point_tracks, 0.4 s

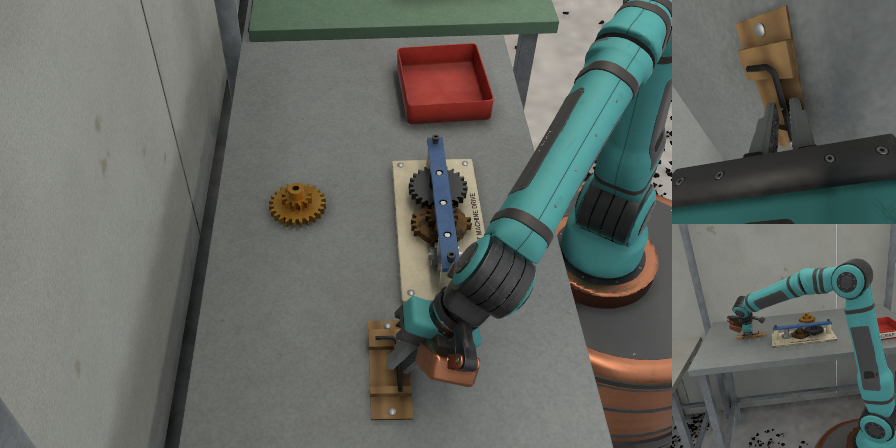R 95 202 1101, -47 60 64, 88 32 35, 14. Camera 971, -4 -68 -73
0: (446.7, 318.1, 1.024)
1: (390.1, 357.8, 1.096)
2: (410.0, 363.8, 1.107)

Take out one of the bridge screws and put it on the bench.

0: (451.8, 312.2, 1.014)
1: (394.3, 352.5, 1.085)
2: (414.3, 358.7, 1.097)
